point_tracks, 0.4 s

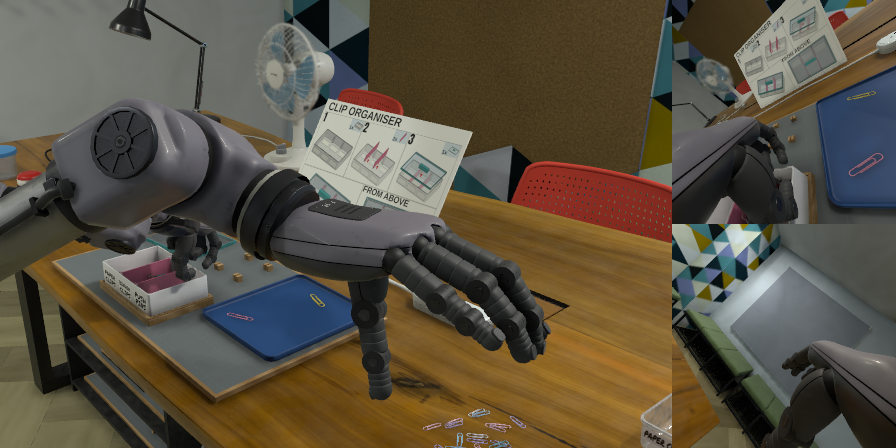R 76 89 465, 45 89 -1, 78 -40 -49, 96, tips 15 -12 123, 26 105 124, 5 106 125, -16 106 122, -40 102 103. L -237 83 1193, 0 90 45, -38 41 -83, 9, tips 15 -29 109, 22 -63 110, 5 -44 74, -11 -40 66, -27 -37 59. Base. Camera 589, 0 -93 -37
0: (368.0, 196.4, 0.467)
1: (379.0, 381.9, 0.494)
2: (528.4, 328.7, 0.437)
3: (0.015, -0.012, 0.123)
4: (0.026, 0.105, 0.124)
5: (0.005, 0.106, 0.125)
6: (-0.016, 0.106, 0.122)
7: (-0.040, 0.102, 0.103)
10: (190.4, 208.2, 1.140)
11: (191.8, 275.7, 1.181)
12: (201.2, 267.7, 1.205)
13: (0.015, -0.029, 0.109)
14: (0.022, -0.063, 0.110)
15: (0.005, -0.044, 0.074)
16: (-0.011, -0.040, 0.066)
17: (-0.027, -0.037, 0.059)
base: (0.000, 0.000, 0.000)

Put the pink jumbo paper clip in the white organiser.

0: (368.1, 196.5, 0.467)
1: (379.0, 381.9, 0.494)
2: (528.4, 328.8, 0.437)
10: (216.7, 223.7, 1.120)
11: (218.3, 294.1, 1.152)
12: (223.5, 285.8, 1.180)
14: (0.023, -0.063, 0.110)
17: (-0.027, -0.038, 0.059)
